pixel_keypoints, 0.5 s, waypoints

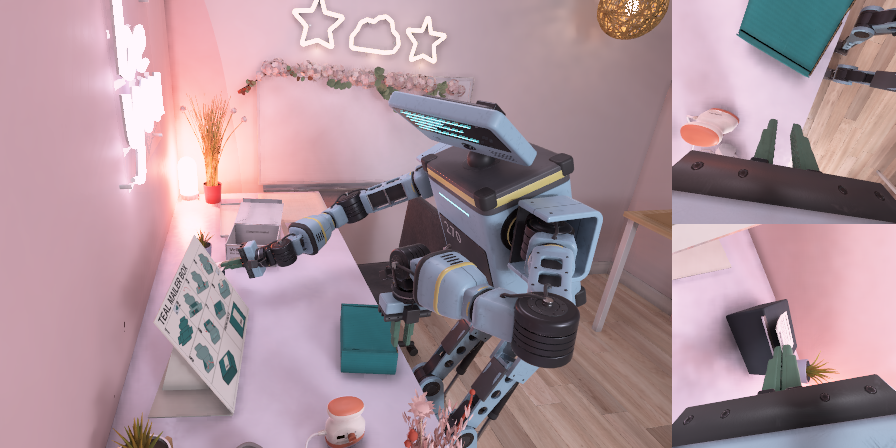R -363 136 1483, -95 22 22, -28 -89 -35, 0. L 152 271 1058, -5 92 40, 96 -6 26, 20. Base. Camera 839, 5 -91 -40

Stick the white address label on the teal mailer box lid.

R416517482384532480382527483 L569606500
